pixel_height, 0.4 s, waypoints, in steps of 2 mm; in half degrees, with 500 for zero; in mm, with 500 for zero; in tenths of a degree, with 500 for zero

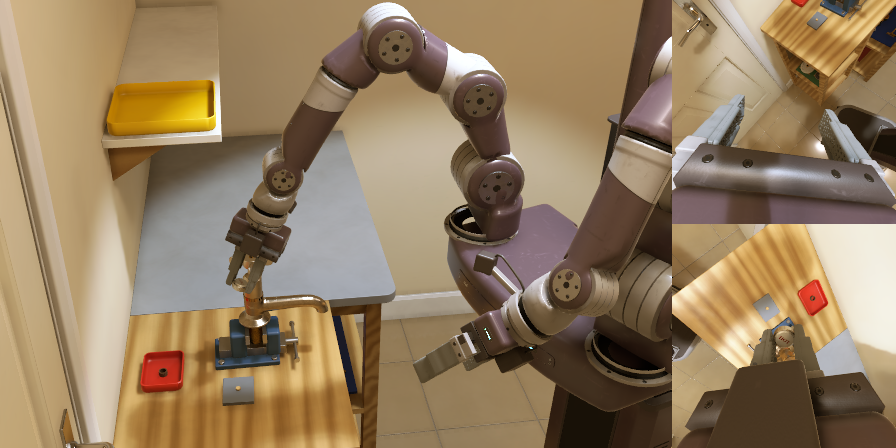R -163 816 1155, -35 94 -6, -91 -32 25, 26. L 152 721 828, -62 74 25, 68 36 63, 94. Base. Camera 1871, 0 52 86, 100 0 0

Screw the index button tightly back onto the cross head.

R245247533506509488475 L447363575500500500500 B500500500
